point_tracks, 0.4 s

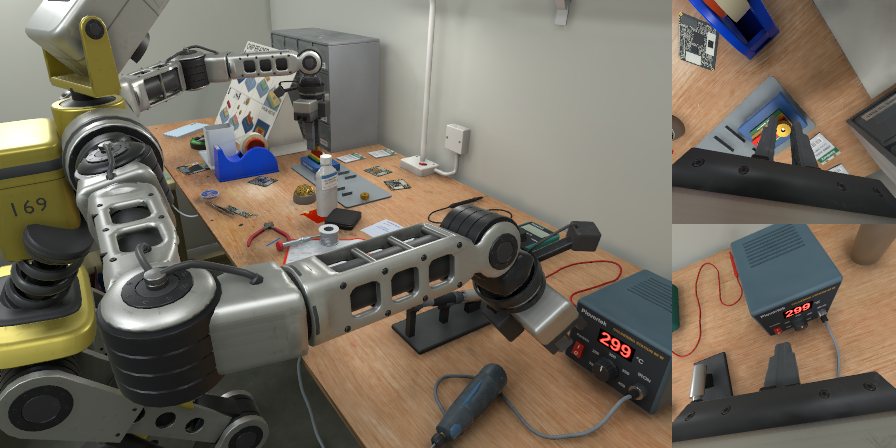R 265 136 581, 62 58 54, 33 43 -84, 0. L -59 -211 1279, 2 89 46, 42 -42 80, 19. Base. Camera 460, -2 -89 -46
0: (515.2, 286.6, 0.517)
1: (551.5, 332.4, 0.589)
2: (563.5, 342.9, 0.573)
10: (310.7, 96.4, 1.225)
11: (316.0, 140.4, 1.295)
12: (309.2, 144.7, 1.264)
base: (0.000, 0.000, 0.000)

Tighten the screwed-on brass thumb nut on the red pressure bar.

0: (515.2, 286.6, 0.516)
1: (551.4, 332.4, 0.589)
2: (563.5, 342.9, 0.572)
10: (311.0, 97.6, 1.227)
11: (316.6, 142.2, 1.291)
12: (309.2, 145.0, 1.272)
